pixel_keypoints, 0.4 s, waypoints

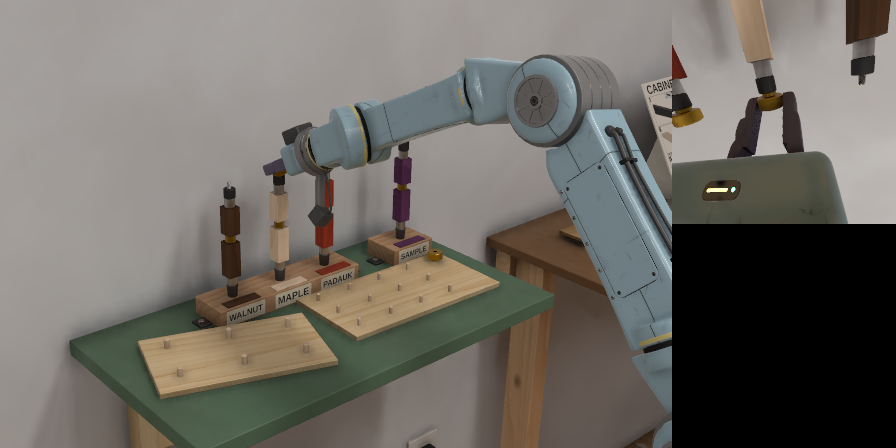R -92 -84 1484, -65 19 74, -69 28 -67, 25. Base. Camera 1598, 1 -92 -39

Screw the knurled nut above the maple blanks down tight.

R474391492447412498426419506 B500500500
